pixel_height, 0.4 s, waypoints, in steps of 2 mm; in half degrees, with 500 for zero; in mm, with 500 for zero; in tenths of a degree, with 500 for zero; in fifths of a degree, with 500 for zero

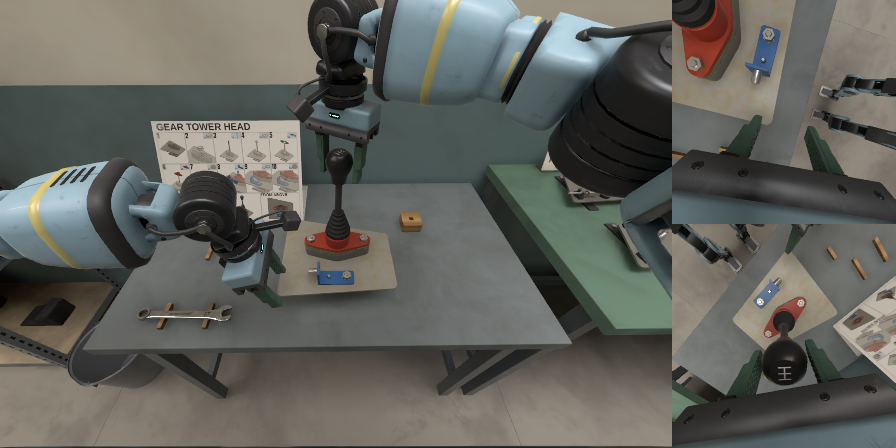R 8 263 395, -1 100 -1, -87 -1 50, 58. L -111 419 250, 26 96 2, 5 1 -100, 60. Base. Head 0 46. Camera 1334, 0 72 70, 100 0 0

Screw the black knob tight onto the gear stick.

R339169536499511500490 L276283458 B500500500
